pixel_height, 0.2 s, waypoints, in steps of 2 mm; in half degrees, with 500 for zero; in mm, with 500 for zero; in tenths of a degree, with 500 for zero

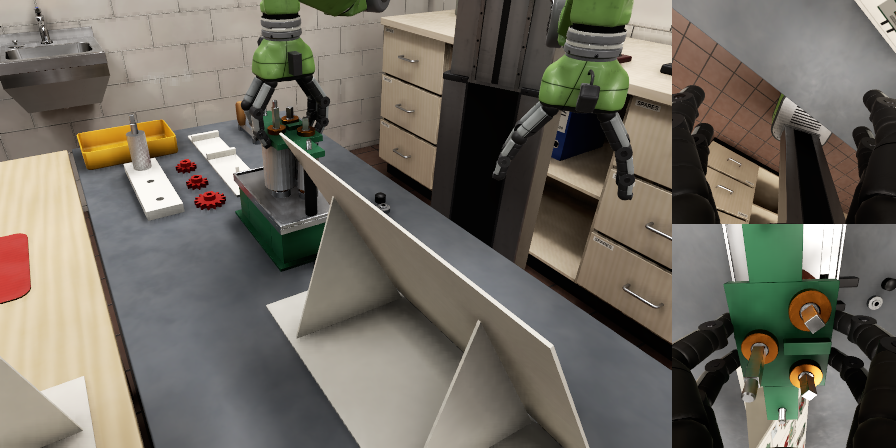R -82 303 792, 0 100 0, 87 0 49, 73, tips 18 -45 146, 18 44 147, -18 44 147, -18 -45 146. L 289 285 588, 0 100 0, -93 0 38, 126, tips 18 74 147, 18 -74 147, -18 -74 147, -18 74 147. Base. Camera 1345, 0 52 85, 100 1 0

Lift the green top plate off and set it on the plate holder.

R285107541501500501485t500535491i500450482m500449482r500551483 L560172530500501500500 B500499500
